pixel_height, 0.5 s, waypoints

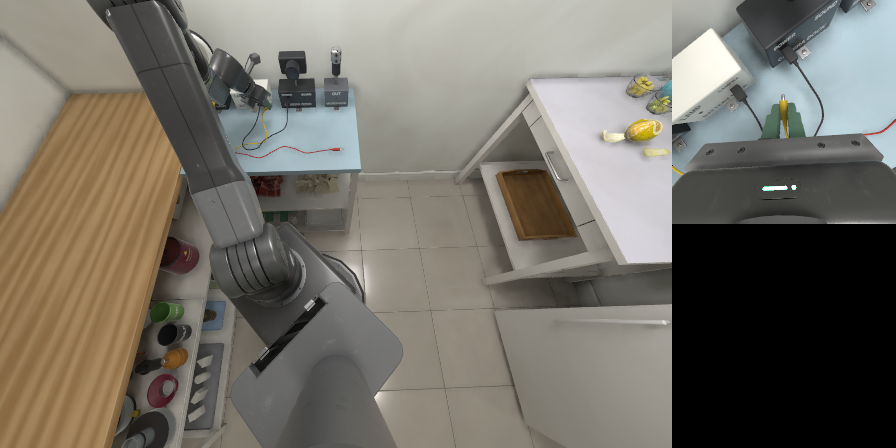R -266 625 751, 23 88 41, 87 0 -49, 10. Base. Camera 720, 0 93 38, 100 0 0

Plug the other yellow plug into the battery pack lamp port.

R240108063500449500490 B500500500
